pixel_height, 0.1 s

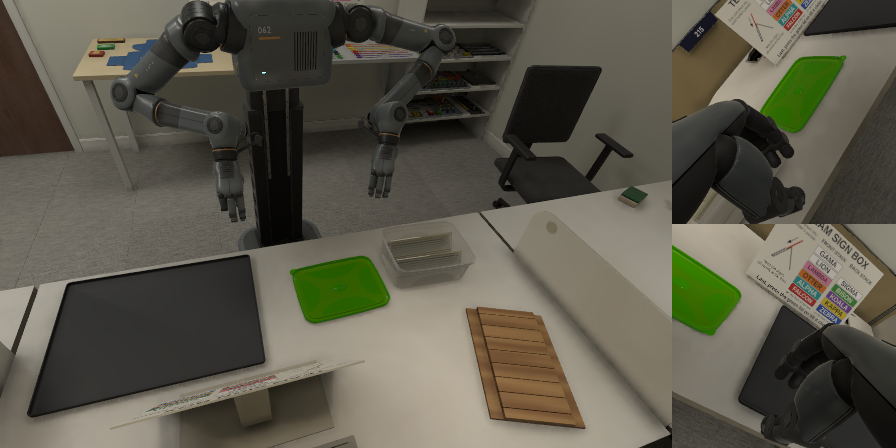R -220 659 749, 2 100 0, 20 0 -98, 40, tips 17 18 124, 26 75 125, 6 75 124, -13 40 66. L 167 664 890, 0 100 0, 15 0 99, 32, tips 17 -23 123, 26 -71 124, 6 -71 124, -15 -72 121. Base. Camera 814, 5 68 73, 100 -7 0

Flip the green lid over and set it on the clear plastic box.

R244210154500499500492t500506500i500495500m500495501r500500500 L372189148497496501507t500505500i500495500m500495500r500496500 B500500500
